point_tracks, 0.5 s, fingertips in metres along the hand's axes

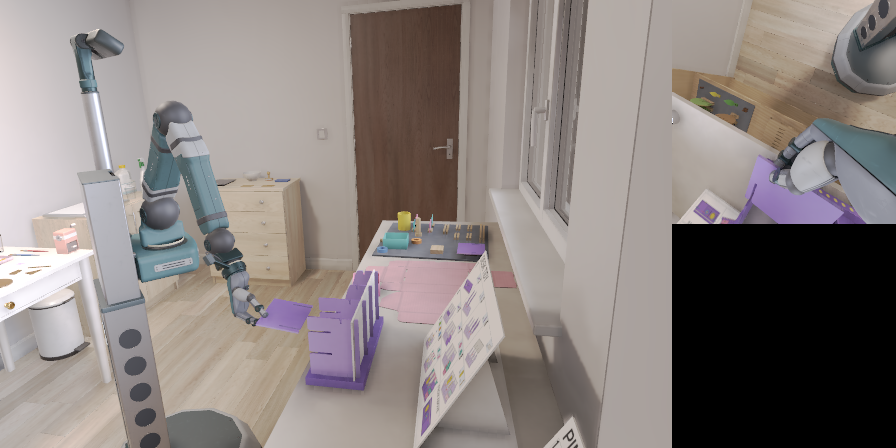R -178 226 1135, 78 35 -52, -22 93 28, 0, tips 16 40 124, 20 54 125, 5 52 125. Base. Camera 669, -5 -96 -28
0: (229.3, 294.7, 1.197)
1: (262.7, 312.0, 1.132)
2: (261.2, 319.2, 1.138)
3 thumb: (0.016, 0.040, 0.124)
4 index: (0.020, 0.054, 0.125)
5 middle: (0.005, 0.052, 0.125)
base: (0.000, 0.000, 0.000)

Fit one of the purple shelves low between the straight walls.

0: (238.1, 315.6, 1.207)
1: (271.7, 334.0, 1.142)
2: (270.3, 341.0, 1.148)
3 thumb: (0.019, 0.058, 0.117)
4 index: (0.020, 0.044, 0.120)
5 middle: (0.005, 0.044, 0.121)
